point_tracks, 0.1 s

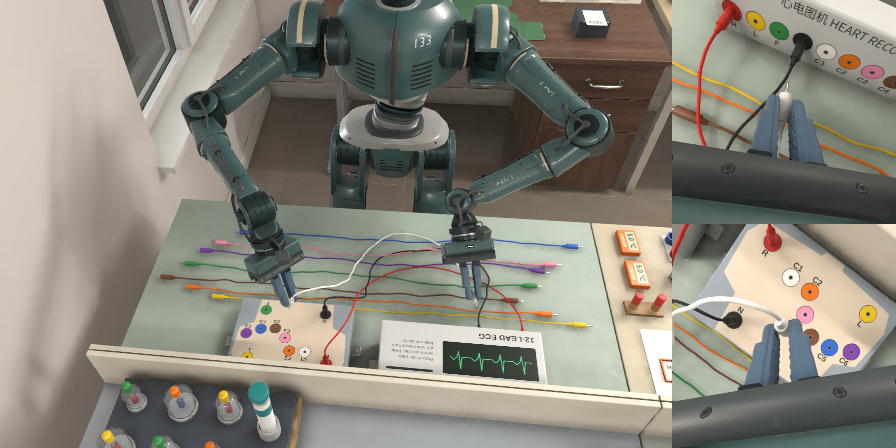R -100 155 1223, 26 88 41, -75 45 -48, 11. L 308 157 1311, 12 99 -5, -99 12 -3, 11. Base. Camera 1145, -4 -67 -74
0: (270.0, 247.9, 1.174)
1: (293.0, 293.5, 1.230)
2: (281.4, 300.9, 1.216)
10: (465.2, 239.7, 1.316)
11: (465.7, 293.6, 1.310)
12: (479.1, 291.9, 1.311)
base: (0.000, 0.000, 0.000)

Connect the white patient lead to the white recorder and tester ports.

0: (273.8, 272.0, 1.181)
1: (300.0, 320.3, 1.216)
2: (292.0, 325.1, 1.208)
10: (465.3, 252.4, 1.300)
11: (460.8, 306.5, 1.296)
12: (470.0, 306.6, 1.294)
